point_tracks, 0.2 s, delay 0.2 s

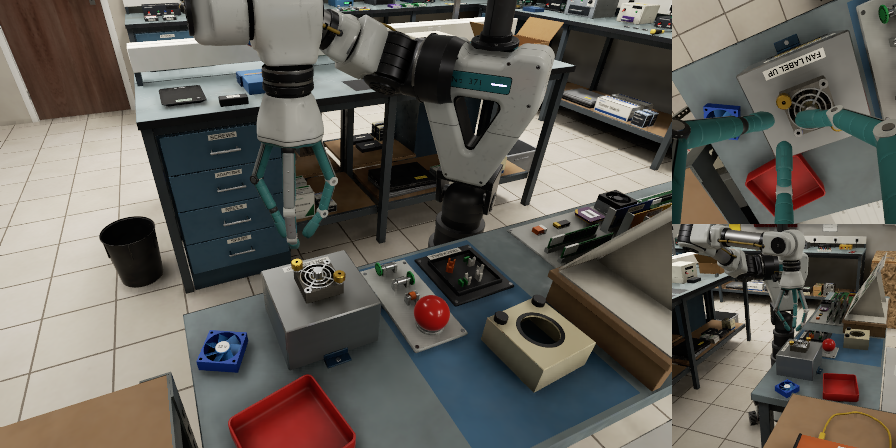R -59 15 600, -1 85 53, 87 27 -41, 23, tips 0 -17 199, 16 9 199, -16 9 199. Camera 531, 0 -83 -56
0: (290.6, 155.8, 0.537)
1: (282.0, 229.1, 0.609)
2: (306.6, 237.5, 0.592)
3: (0.000, -0.017, 0.199)
4: (0.016, 0.009, 0.199)
5: (-0.016, 0.009, 0.199)

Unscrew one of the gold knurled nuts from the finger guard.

0: (290.8, 180.7, 0.560)
1: (285.3, 244.4, 0.641)
2: (305.8, 257.6, 0.614)
3: (0.000, -0.020, 0.199)
4: (0.016, 0.010, 0.200)
5: (-0.017, 0.010, 0.200)
